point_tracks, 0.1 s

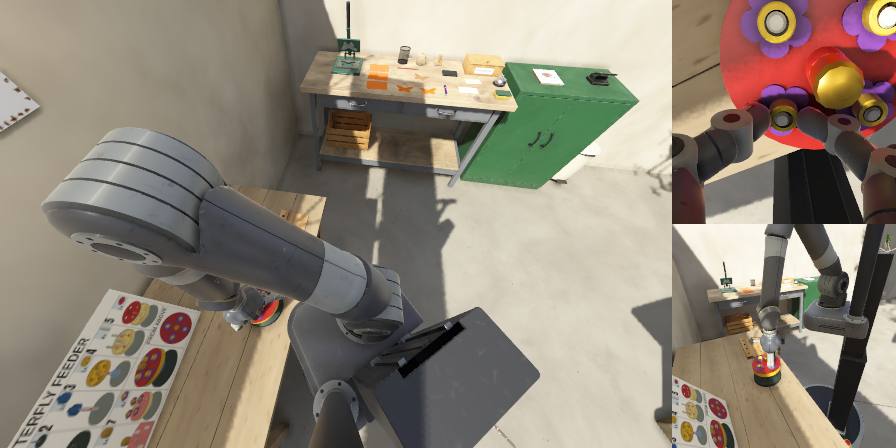R -278 306 777, 1 52 86, 61 -68 41, 18, tips 0 -22 175, 30 95 177, 0 19 177, -30 95 176. Base. Camera 943, 0 -53 -85
0: (242.2, 304.0, 0.674)
1: (250.6, 315.8, 0.769)
2: (258.8, 306.6, 0.785)
3: (0.000, -0.022, 0.175)
4: (0.030, 0.095, 0.177)
5: (0.000, 0.019, 0.177)
6: (-0.030, 0.095, 0.176)
base: (0.000, 0.000, 0.000)

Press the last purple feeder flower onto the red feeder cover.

0: (242.3, 304.0, 0.674)
1: (249.8, 316.8, 0.767)
2: (259.7, 305.7, 0.786)
3: (0.000, -0.026, 0.174)
5: (0.000, 0.023, 0.177)
6: (-0.030, 0.094, 0.176)
base: (0.000, 0.000, -0.001)
